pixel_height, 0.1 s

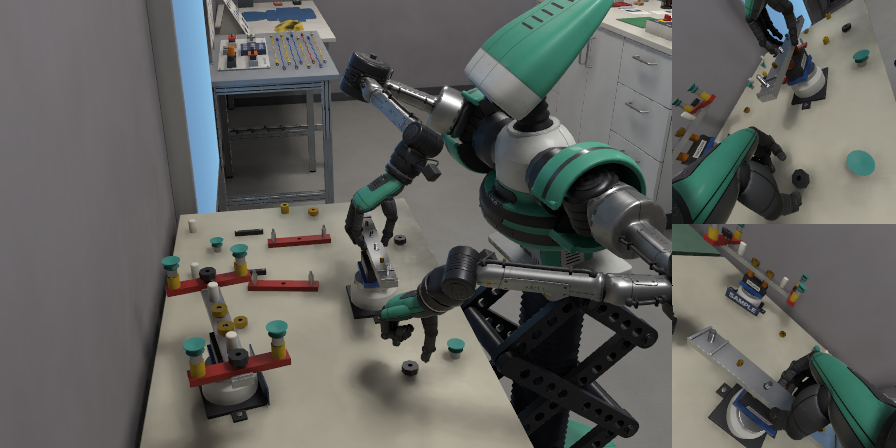R 57 648 1238, 1 100 0, -97 1 -23, 26, tips 16 25 124, 21 67 125, 4 66 125, -12 65 122, -27 63 109. L 109 727 999, 0 100 0, 71 0 -70, 31, tips 15 -15 125, 15 -78 126, 6 -43 74, -10 -40 66, -21 -39 60. Base. Camera 786, -1 44 90, 100 3 0

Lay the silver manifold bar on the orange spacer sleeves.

R373241137500500500501t500499500i500501500m500501500r500501500l500500500 L410346058500500500499t500500500m500500500r500500500l500500500 B500500500
